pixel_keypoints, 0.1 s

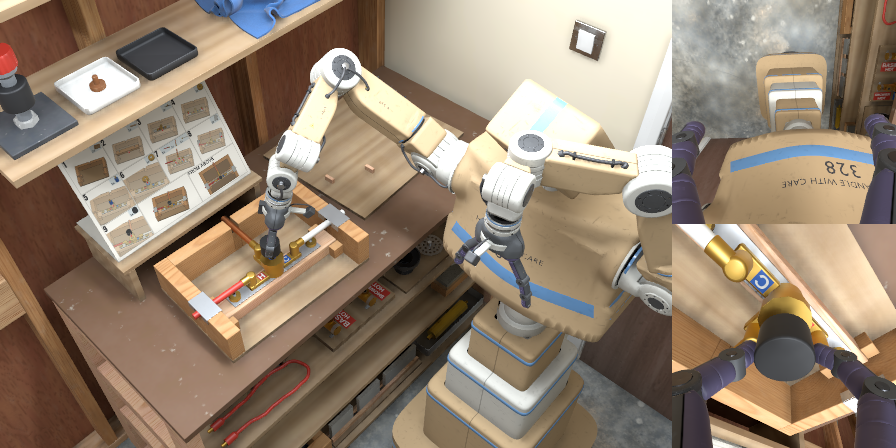R -156 45 1715, -18 66 73, -4 74 -68, 39, tips 0 -28 145, 0 28 146. L 285 101 1317, 5 67 74, -72 -49 50, 126, tips 0 75 146, 0 -74 147. Base. Camera 1446, -4 -67 -74

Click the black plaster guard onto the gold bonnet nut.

R441479503435519500434540506t500534485i500452474 L662516500622550500687613500 B500500500
